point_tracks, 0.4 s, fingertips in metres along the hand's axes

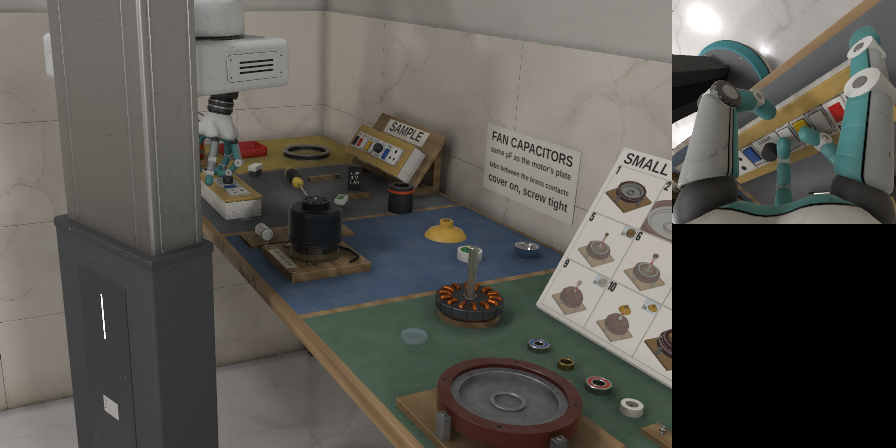R -300 -118 1809, -19 95 23, 88 7 47, 38, tips 0 -27 133, 99 -32 140, 15 22 132, -16 21 133, -102 -33 139. Base. Camera 544, 2 -95 -32
0: (216.6, 123.5, 1.782)
1: (196.9, 172.1, 1.796)
2: (220.2, 174.4, 1.823)
3 thumb: (0.000, -0.027, 0.133)
4 index: (0.099, -0.032, 0.140)
5 middle: (0.015, 0.022, 0.132)
6 ring: (-0.016, 0.021, 0.133)
7 little: (-0.102, -0.033, 0.139)
base: (0.000, 0.000, 0.000)

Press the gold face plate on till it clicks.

0: (217.8, 119.0, 1.769)
1: (199.5, 169.8, 1.786)
2: (231.9, 169.0, 1.820)
3 thumb: (0.000, -0.037, 0.140)
4 index: (0.112, -0.037, 0.130)
5 middle: (0.022, 0.031, 0.139)
6 ring: (-0.023, 0.030, 0.140)
7 little: (-0.113, -0.036, 0.129)
